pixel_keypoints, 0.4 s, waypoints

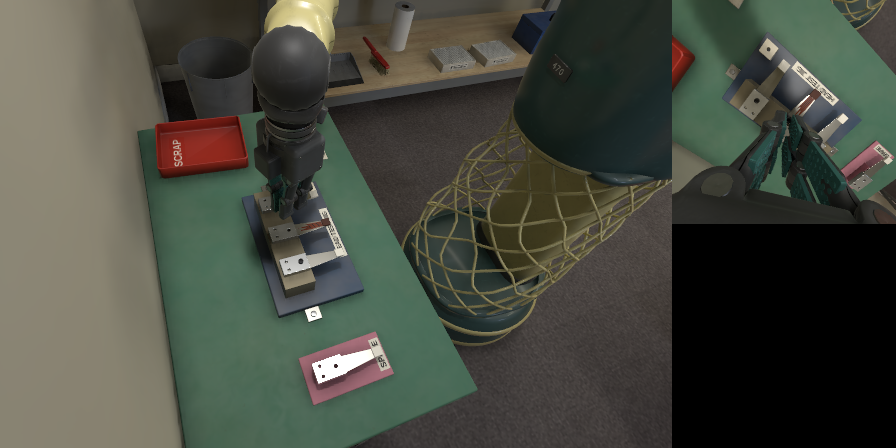R -74 -37 614, -11 57 81, 69 63 -35, 7. Camera 605, 11 -57 -81

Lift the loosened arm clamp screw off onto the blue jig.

R463341564461419556460433552
